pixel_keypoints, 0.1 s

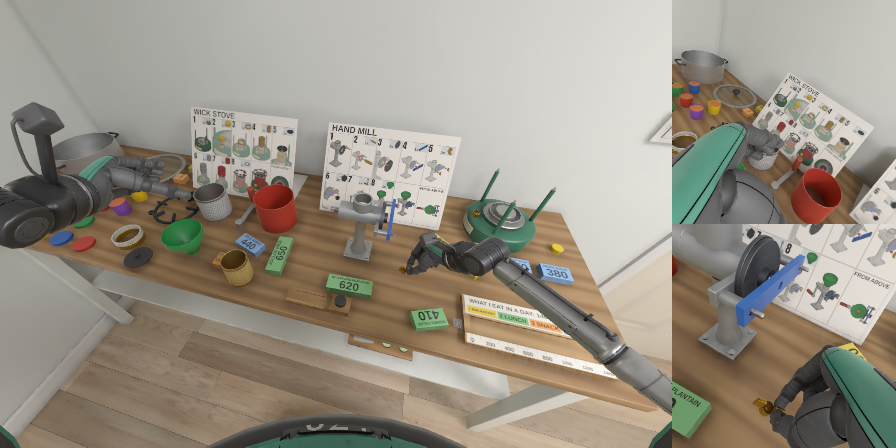R 193 117 673, -40 67 63, 11 -64 76, 0, tips 15 40 123, 17 54 124, 7 45 63, -10 43 56, -21 41 51. L -303 -80 472, 58 -2 82, 71 51 -49, 96, tips 15 12 123, 21 -106 124, 4 -106 125, -13 -107 122, -28 -104 102. Base. Head 0 46. Camera 649, 0 -70 -72

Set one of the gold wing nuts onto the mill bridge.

R611517513575561504574553505t501508497i501492497r500500500l500500500 L243418501 B500500500
